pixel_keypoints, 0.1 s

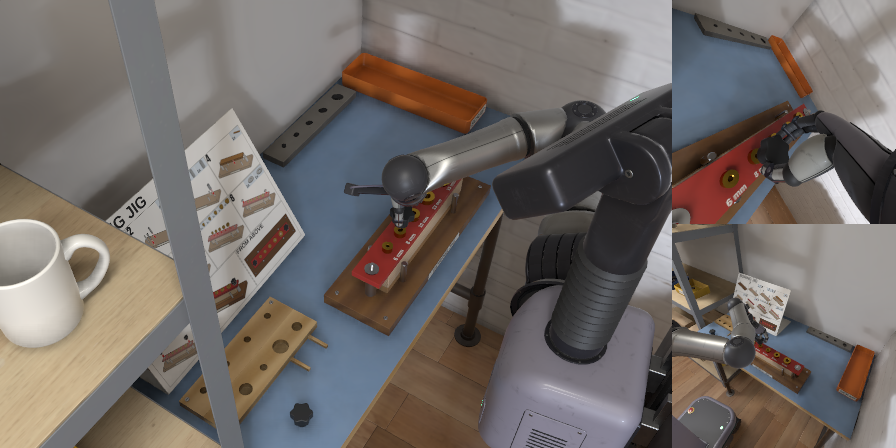R 120 -22 1317, -1 68 73, 30 -70 65, 37, tips 12 15 104, 20 64 105, 5 64 105, -8 36 47. Base. Camera 1113, 0 -67 -74

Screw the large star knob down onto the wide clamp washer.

R587376531580461533581437526t501512498i499494499m500495498r500500500 B500500500
